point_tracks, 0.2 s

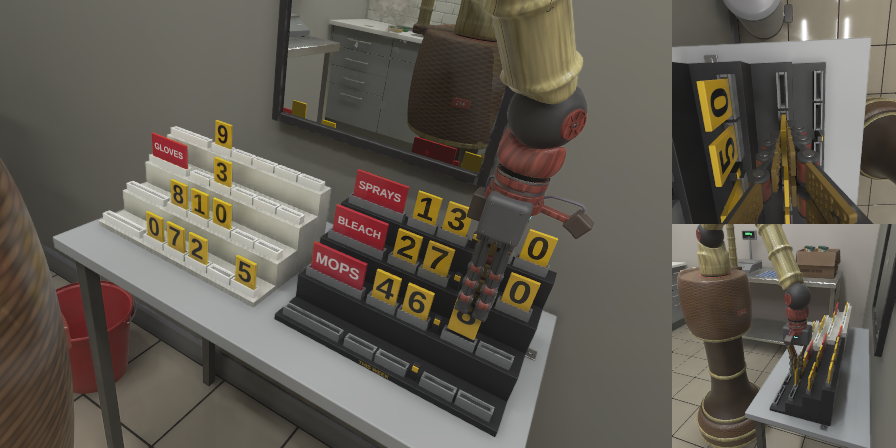R 200 112 659, -14 86 49, -51 36 -78, 5. Base. Camera 1272, 13 -86 -49
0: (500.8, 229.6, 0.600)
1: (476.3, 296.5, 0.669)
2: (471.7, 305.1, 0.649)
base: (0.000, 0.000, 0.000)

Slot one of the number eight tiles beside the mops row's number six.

0: (498.2, 236.0, 0.605)
1: (473.9, 302.5, 0.672)
2: (470.2, 309.6, 0.656)
